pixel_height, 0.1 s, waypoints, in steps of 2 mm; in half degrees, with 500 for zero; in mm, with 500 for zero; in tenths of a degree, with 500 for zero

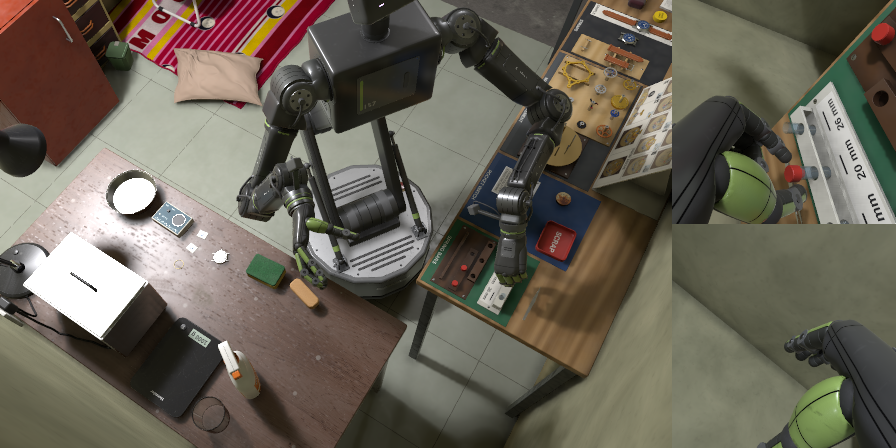R -34 1123 480, 83 7 -56, -55 -6 -83, 96, tips 15 -12 123, 21 106 124, 4 106 125, -13 107 122, -28 104 102. L 404 1476 571, 39 91 -17, 39 0 92, 12, tips 15 -27 124, 15 -66 126, 7 -43 70, -10 -41 62, -22 -40 56. Base. Camera 2338, -3 90 44, 100 3 0

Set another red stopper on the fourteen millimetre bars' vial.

L510274436500499499501t500500500i500499500m500500502r500500502l501501502 B500500500
